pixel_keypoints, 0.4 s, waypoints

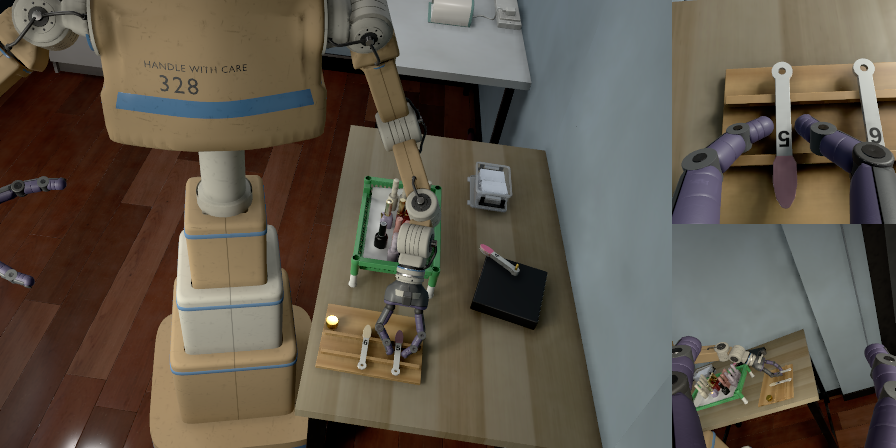R -417 10 889, 99 16 3, -14 92 -36, 126, tips 0 -74 146, 0 74 147. L 132 266 1336, -15 99 7, -99 -16 6, 16, tips 0 17 146, 0 -16 147. Base. Camera 1123, 7 -72 -69

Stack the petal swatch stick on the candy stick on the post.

R131488500221439500189582500 L570603500556684500565686500t500492498i500509498 B500500500
